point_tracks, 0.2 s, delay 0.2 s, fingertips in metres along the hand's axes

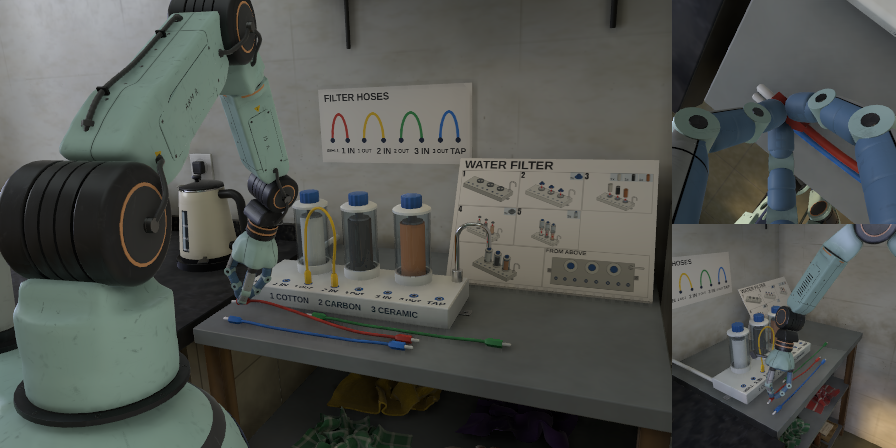R -192 148 1174, -29 86 41, 87 42 -26, 4, tips 0 -7 144, 11 4 145, -11 4 145. Base. Camera 495, -6 -96 -27
0: (255.8, 245.4, 1.124)
1: (237.6, 291.8, 1.177)
2: (247.0, 296.9, 1.171)
3 thumb: (0.000, -0.007, 0.144)
4 index: (0.011, 0.004, 0.145)
5 middle: (-0.011, 0.004, 0.145)
base: (0.000, 0.000, 0.000)

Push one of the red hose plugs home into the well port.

0: (231.2, 229.9, 1.134)
1: (231.8, 283.4, 1.178)
2: (240.4, 284.6, 1.171)
3 thumb: (0.000, -0.005, 0.143)
4 index: (0.002, 0.001, 0.141)
5 middle: (-0.002, 0.001, 0.141)
